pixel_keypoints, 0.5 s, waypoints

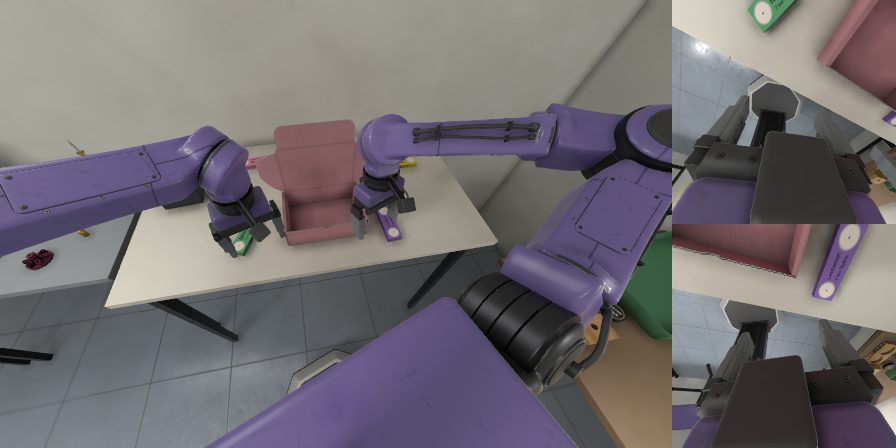R 95 -3 549, 7 66 75, 83 -45 33, 94. L -170 34 494, 0 58 81, 88 -39 28, 94. Base. Head -28 54. Camera 586, 0 -58 -81

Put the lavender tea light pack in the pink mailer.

R547428491518497512557471501 L401467499
